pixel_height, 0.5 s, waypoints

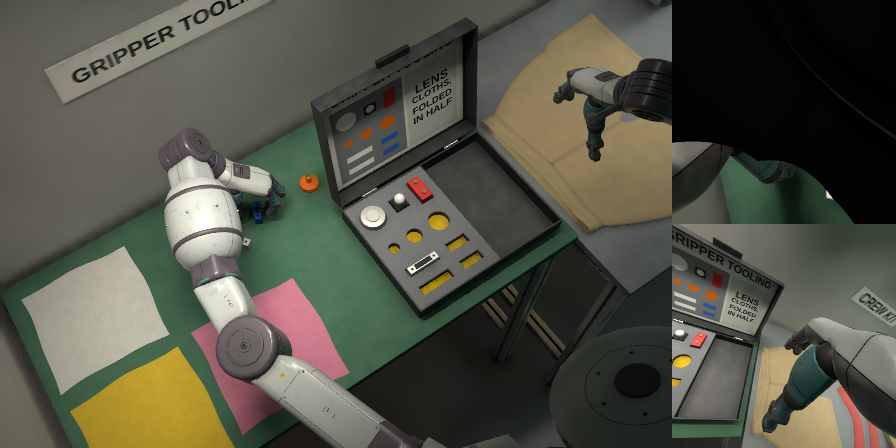R 416 1162 866, 0 100 0, -27 0 96, 119, tips 21 -14 152, 30 130 154, 6 130 155. L -242 1458 866, 0 100 0, -99 -1 -15, 37, tips 21 -29 153, 30 -87 154, 6 -87 154. Base. Camera 1490, -4 87 49, 100 4 0

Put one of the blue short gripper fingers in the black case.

R578122328 L256208032500500500483t500491500i500508500m500510500
